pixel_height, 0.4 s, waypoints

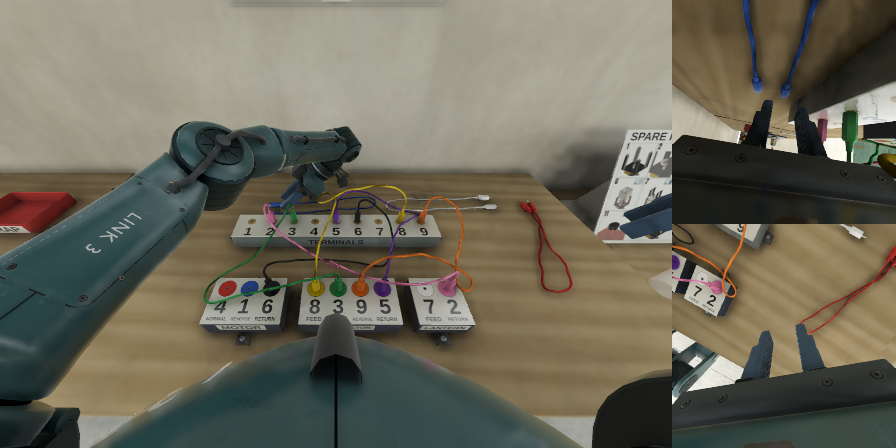R 413 216 215, -23 93 27, 75 0 66, 30. L -130 379 455, -72 69 -9, 13 0 -99, 29. Base. Head 0 46. Camera 432, 0 72 70, 100 0 0

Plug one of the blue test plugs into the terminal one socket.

R639220216 L276210019500499500500 B500500500 E501500
